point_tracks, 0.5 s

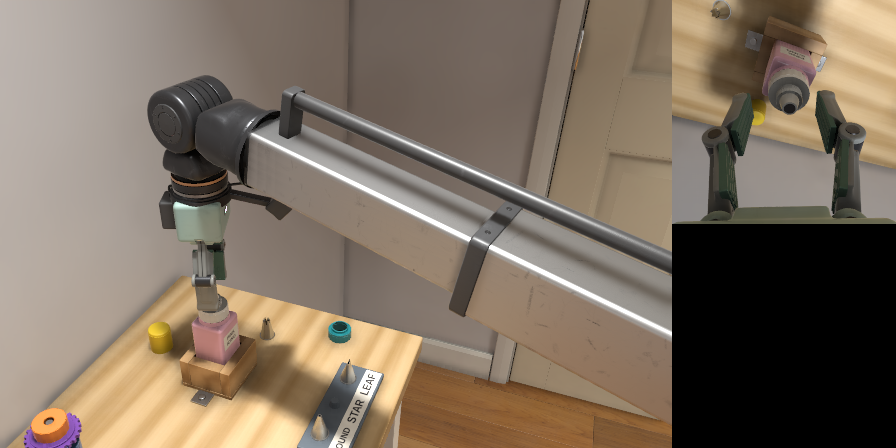R -156 77 791, -1 86 52, 0 52 -86, 52. Base. Camera 1449, 1 -85 -52
0: (201.4, 200.6, 0.729)
1: (215.5, 267.3, 0.822)
2: (206.0, 301.7, 0.761)
base: (0.000, 0.000, 0.000)

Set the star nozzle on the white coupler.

0: (253.3, 192.6, 0.806)
1: (257.3, 257.2, 0.893)
2: (259.2, 281.4, 0.844)
